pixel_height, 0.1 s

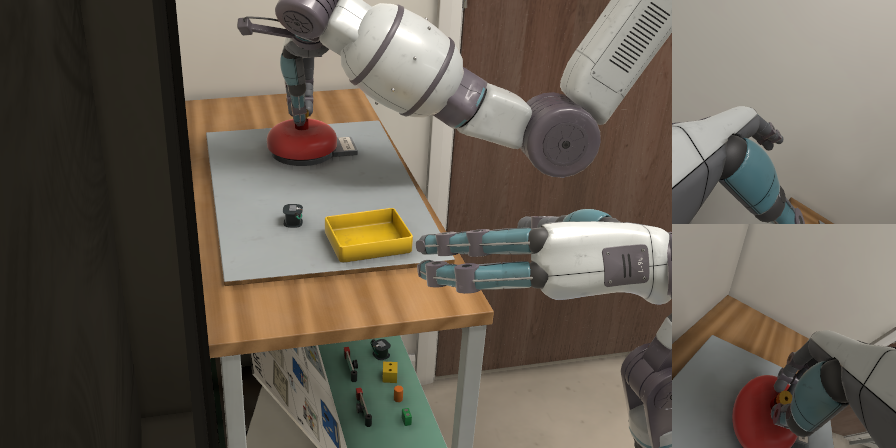R -61 594 1400, 1 100 -1, -2 1 100, 17, tips 22 39 153, 33 75 154, 9 77 154. L 147 443 723, -63 33 70, 77 16 62, 119, tips 21 13 152, 30 -130 154, 6 -130 154. Base. Camera 684, 0 51 86, 100 0 0

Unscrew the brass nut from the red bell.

R300108090499446501483t502526491i499490496m500490496 L486237242500500500500 B500500500
